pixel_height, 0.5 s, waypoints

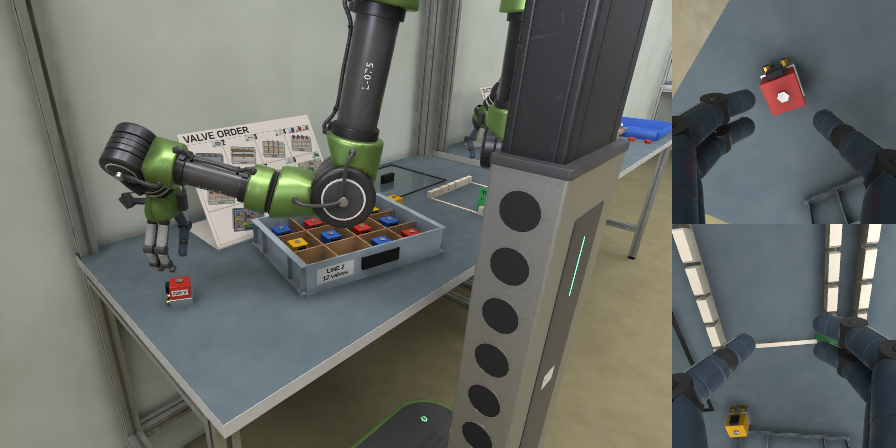R 454 360 1331, 0 100 0, 69 0 -73, 44, tips 0 -31 146, 12 30 147, -12 30 147. L -311 409 757, 0 100 0, 19 0 98, 44, tips 0 31 146, 12 -30 147, -12 -30 146. Base. Camera 512, 0 41 91, 100 -1 0

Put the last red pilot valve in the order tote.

R481155152500500500499t500501500i500500500m500499500 L175265082500500500510t500505500i500495500m500495500 B500500500
